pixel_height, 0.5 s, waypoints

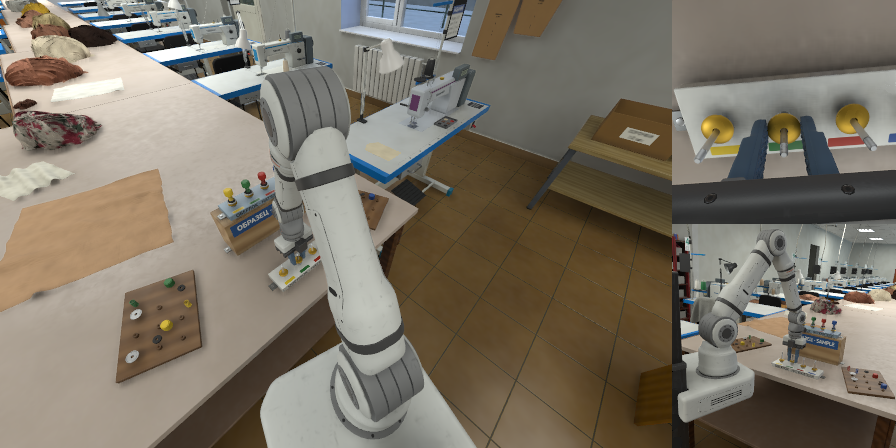R -127 679 486, 0 100 0, 71 0 71, 28. Base. Camera 730, 0 73 69, 100 0 0

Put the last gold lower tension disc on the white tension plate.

R297258041500500500515 B500500500
